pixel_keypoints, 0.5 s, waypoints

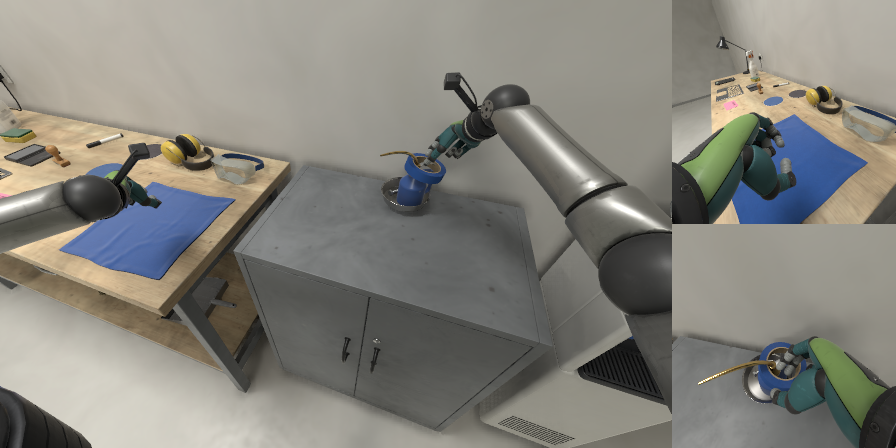R 239 -168 694, -48 53 70, 45 -54 71, 29, tips 15 25 125, 24 68 125, 6 69 125, -10 40 66, -22 40 58. L -434 -63 646, 13 23 96, 81 54 -24, 9, tips 17 -30 106, 18 -64 108, 7 -43 74, -10 -40 66, -22 -39 60. Camera 556, 0 -72 -69

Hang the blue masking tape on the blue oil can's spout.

R681353368630423376632408391t500500500i500500500m500500500r500500499l500500501 L267428500320464498311453501t501501501i499500499m500500499r500500500l500500500
